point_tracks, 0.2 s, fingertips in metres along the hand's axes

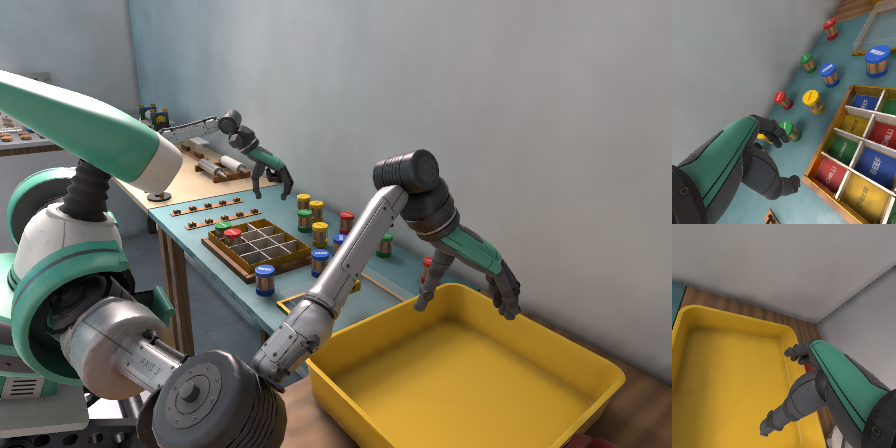R 179 113 648, -4 92 39, 100 1 8, 96, tips 15 -12 123, 21 106 124, 4 106 125, -13 107 122, -28 104 102. L -180 -82 1259, -5 92 40, -99 1 -14, 52, tips 14 -13 124, 24 -80 125, 6 -80 125, -10 -40 66, -21 -39 59. Base. Camera 541, 4 -92 -39
0: (473.7, 225.3, 0.601)
1: (420.5, 302.6, 0.643)
2: (499.5, 301.9, 0.653)
3 thumb: (0.015, -0.012, 0.123)
4 index: (0.021, 0.106, 0.124)
5 middle: (0.004, 0.106, 0.125)
6 ring: (-0.013, 0.107, 0.122)
7 little: (-0.028, 0.104, 0.102)
10: (270.0, 151.2, 1.212)
11: (257.1, 193.5, 1.254)
12: (283.4, 193.6, 1.265)
13 thumb: (0.014, -0.013, 0.124)
14 index: (0.024, -0.080, 0.125)
15 middle: (0.006, -0.080, 0.125)
16 ring: (-0.010, -0.040, 0.066)
17 little: (-0.021, -0.039, 0.059)
base: (0.000, 0.000, 0.000)

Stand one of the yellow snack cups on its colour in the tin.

0: (473.8, 225.3, 0.601)
1: (420.6, 302.6, 0.643)
2: (499.6, 301.9, 0.653)
10: (281.7, 147.6, 1.257)
11: (269.1, 189.0, 1.297)
12: (294.2, 188.0, 1.314)
13 thumb: (0.015, -0.013, 0.124)
